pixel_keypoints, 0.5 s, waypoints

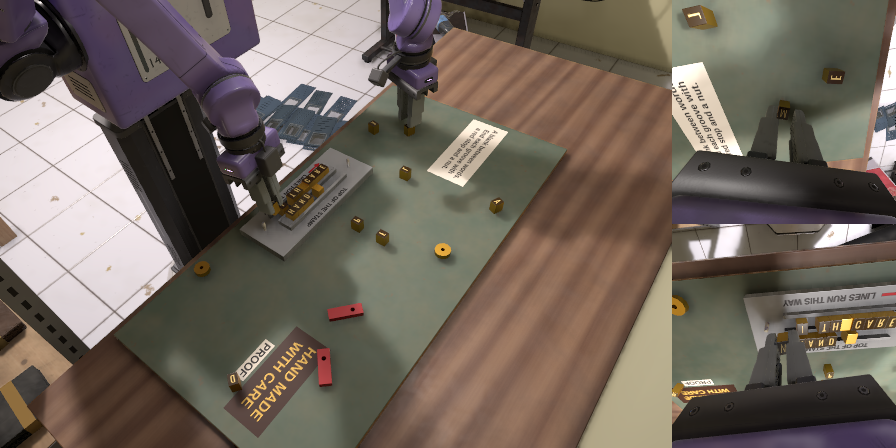R -111 -37 842, 20 69 69, 53 -67 52, 13. L 146 -213 996, 8 65 76, -52 -62 58, 19. Camera 687, -8 -64 -76

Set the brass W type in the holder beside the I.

R408381506425473508436459502 L575258500566332500578346500
